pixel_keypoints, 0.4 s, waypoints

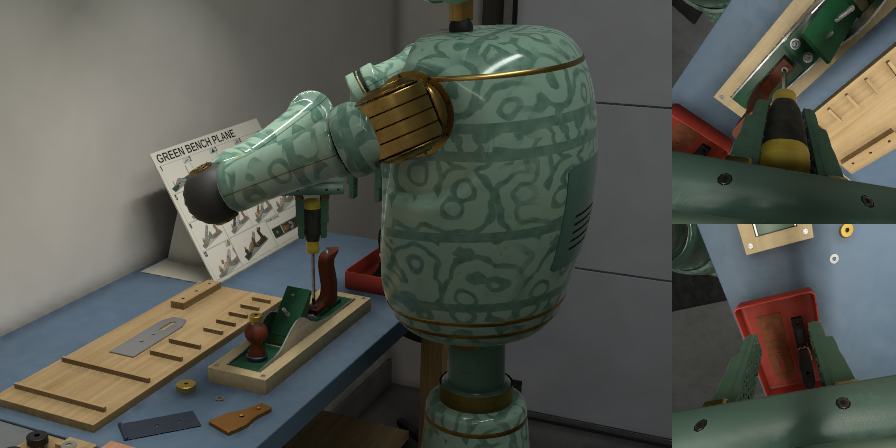R 58 -60 1949, -1 95 30, -89 -14 43, 44. L -42 12 1789, 1 95 32, -100 3 -6, 29. Base. Camera 1616, 0 -95 -30

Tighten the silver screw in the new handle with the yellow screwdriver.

R530363501 L475406499465503498486502500
